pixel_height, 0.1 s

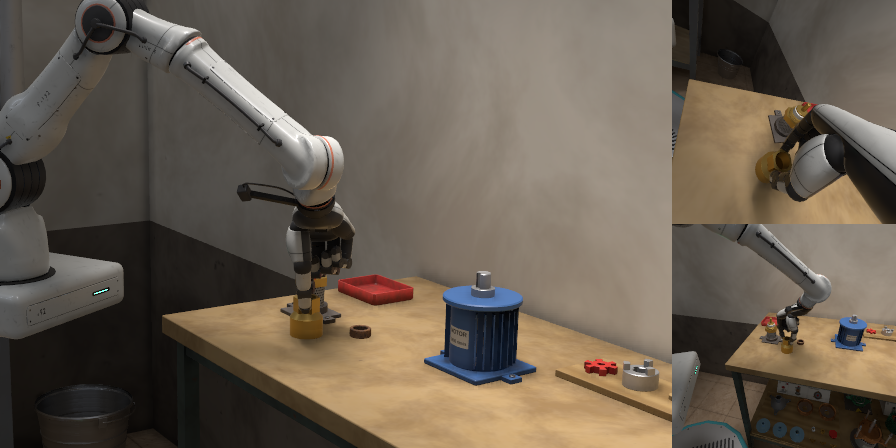R -42 517 1902, 0 100 -1, 9 1 100, 18, tips 21 38 176, 21 94 178, 9 61 100, -14 57 90, -30 56 81. Base. Camera 585, 0 20 98, 100 -2 0

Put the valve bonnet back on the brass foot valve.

R306296069500500500485t502519495i502481495m500500495r500500496l501501498 B500500500
